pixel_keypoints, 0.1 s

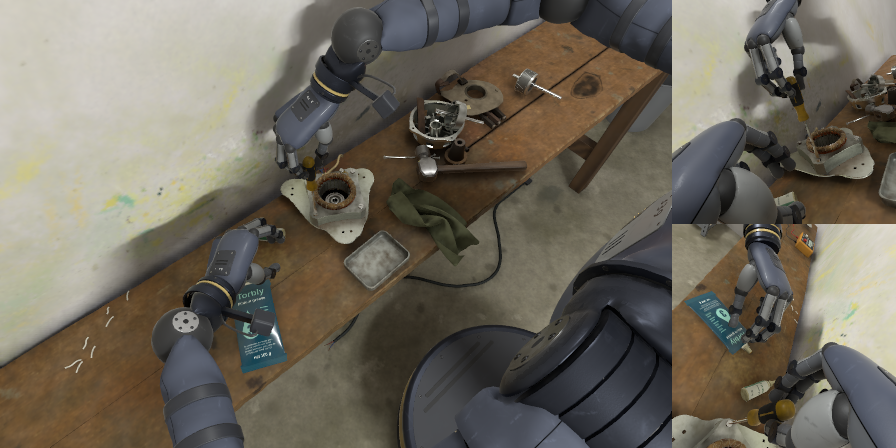R -45 -97 750, 4 48 87, -87 45 -21, 15, tips 15 30 125, 24 60 125, 6 60 125, -10 42 59, -21 40 53. L -102 48 748, 39 6 92, 1 100 -7, 31, tips 15 -24 125, 24 -69 126, 6 -69 125, -10 -40 66, -21 -39 59. Base. Camera 783, -3 -53 -85

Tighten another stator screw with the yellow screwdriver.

R464336501477407498466415503t500506498i499497499m501497499r500500500l500501499 L394542500438563500438521500t500500500r500500500l500500500 B500500500
